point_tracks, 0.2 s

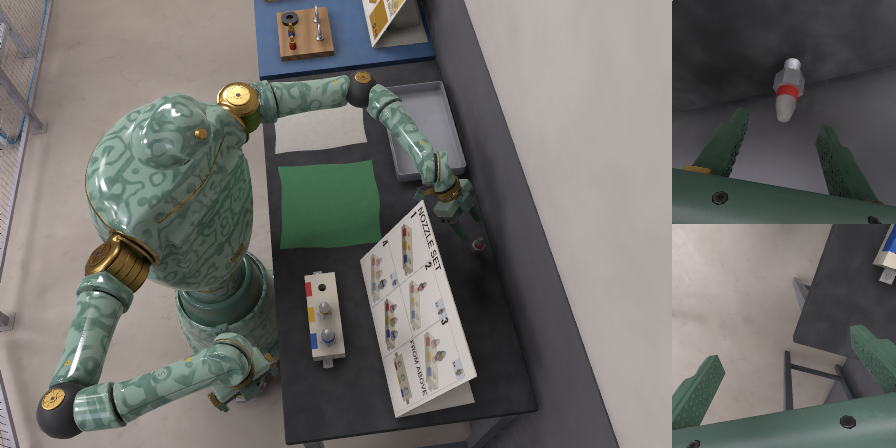R -181 340 1184, 4 49 87, 80 -54 27, 110. L 347 8 1470, 54 68 50, 55 -73 40, 59. Base. Camera 1402, -4 -50 -87
0: (236.8, 371.7, 1.079)
1: (221.0, 406.7, 1.166)
2: (273.7, 368.0, 1.201)
10: (449.4, 193.1, 1.410)
11: (476.8, 215.1, 1.486)
12: (462.6, 237.6, 1.454)
base: (0.000, 0.000, 0.000)

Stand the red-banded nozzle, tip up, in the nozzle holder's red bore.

0: (236.8, 371.6, 1.080)
1: (221.0, 406.6, 1.166)
2: (273.7, 368.0, 1.201)
10: (449.7, 194.0, 1.413)
11: (477.0, 215.9, 1.488)
12: (462.9, 238.4, 1.456)
